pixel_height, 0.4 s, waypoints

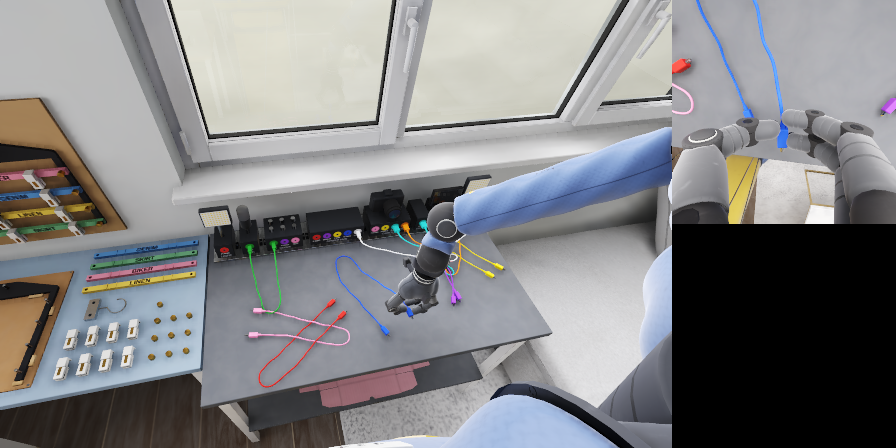R 242 885 456, -3 100 0, 96 3 27, 4, tips 0 -16 158, 15 6 160, -15 14 160. Base. Head -16 49. Camera 961, 3 75 66, 100 -3 0

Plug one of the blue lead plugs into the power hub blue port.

R400295106501559506496t500520488i500484490m500484491 B500500500
